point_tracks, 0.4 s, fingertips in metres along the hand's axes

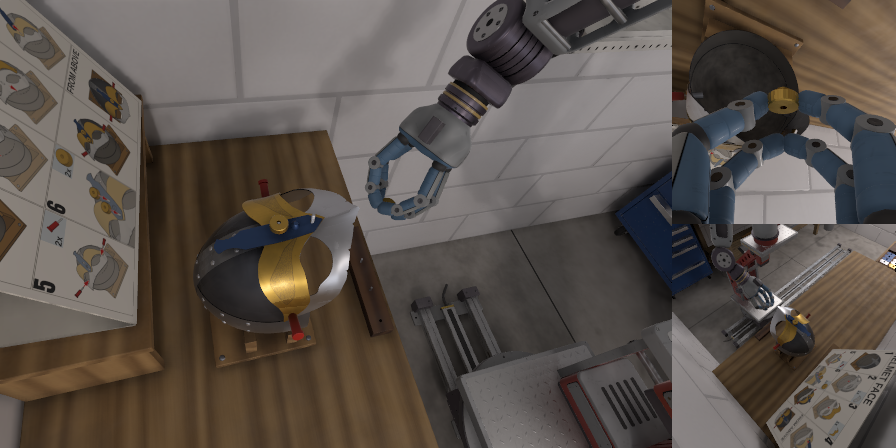R 70 -29 566, -55 75 36, 71 65 -28, 19, tips 18 -17 146, 18 17 146, -18 5 142, -18 -6 142. Base. Camera 702, 15 -53 -83
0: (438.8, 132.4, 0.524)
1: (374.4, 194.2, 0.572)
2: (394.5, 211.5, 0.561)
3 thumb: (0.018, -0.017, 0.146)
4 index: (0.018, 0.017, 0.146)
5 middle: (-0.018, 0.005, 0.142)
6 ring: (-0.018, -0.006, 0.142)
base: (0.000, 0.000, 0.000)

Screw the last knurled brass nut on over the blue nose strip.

0: (406.2, 96.4, 0.446)
1: (339.2, 175.4, 0.491)
2: (353.0, 187.3, 0.485)
3 thumb: (0.018, 0.000, 0.139)
4 index: (0.018, -0.008, 0.135)
5 middle: (-0.018, -0.007, 0.135)
6 ring: (-0.018, 0.006, 0.136)
